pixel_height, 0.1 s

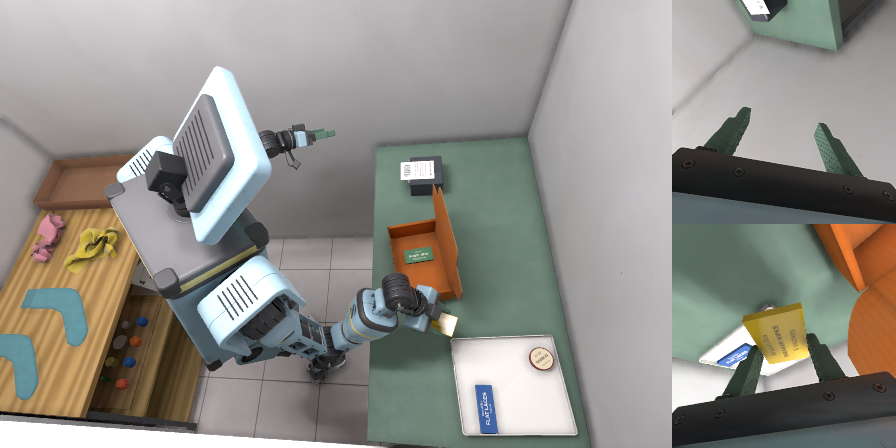R 80 1100 300, 52 84 -15, 42 -10 90, 54. L -226 997 939, 85 33 40, -52 54 66, 79. Base. Camera 1229, -16 85 49, 98 19 0

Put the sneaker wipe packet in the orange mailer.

R433301131497483500498 L325131231 B500500500
